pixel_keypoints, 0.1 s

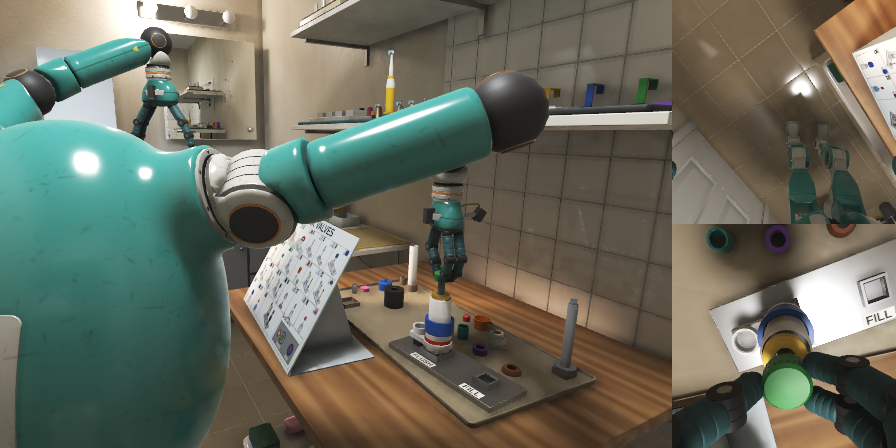R 212 96 853, -2 98 20, 26 20 -95, 21, tips 0 -19 145, 12 19 146, -12 19 146. L -438 -210 1077, -1 98 21, 98 5 -18, 126, tips 0 75 145, 12 -74 147, -12 -74 147. Base. Camera 463, 1 -98 -21

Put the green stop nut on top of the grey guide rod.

R608483500601567492607573508t500504499i500496499m500496499 L324302500 B500500500
